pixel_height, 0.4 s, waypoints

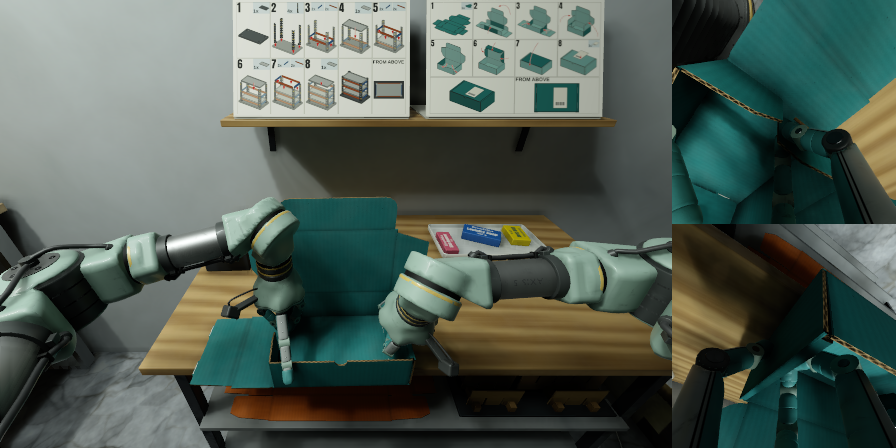R 117 468 365, -2 91 41, -100 -1 -3, 12, tips 0 -21 146, 5 10 140, -5 9 141. L -103 471 379, 0 100 1, -95 0 30, 73, tips 0 6 145, 101 -59 122, -7 -6 147. Base. Head 0 31. Camera 520, 0 52 86, 100 0 0

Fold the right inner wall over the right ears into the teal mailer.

R396331052500501499488t500519490i488488490m513488489 L284328046501500500485t500494497i498501502m507507496 B500500500 E501501
